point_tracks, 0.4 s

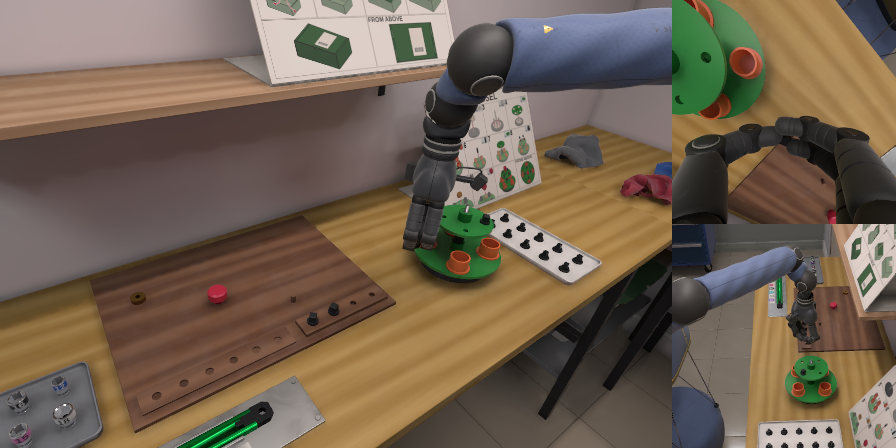R 158 34 782, -8 85 52, -31 48 -82, 0, tips 0 -13 160, 15 -1 156, -15 14 162. Base. Camera 574, 6 -83 -55
0: (431.7, 183.9, 0.720)
1: (419.4, 238.3, 0.791)
2: (417.9, 243.7, 0.774)
3: (0.000, -0.013, 0.160)
4: (0.015, -0.001, 0.156)
5: (-0.015, 0.014, 0.162)
base: (0.000, 0.000, 0.000)

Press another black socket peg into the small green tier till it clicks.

0: (455.6, 174.4, 0.730)
1: (442.6, 229.3, 0.800)
2: (436.6, 232.5, 0.788)
3: (0.000, 0.002, 0.150)
4: (0.015, -0.004, 0.154)
5: (-0.015, -0.006, 0.152)
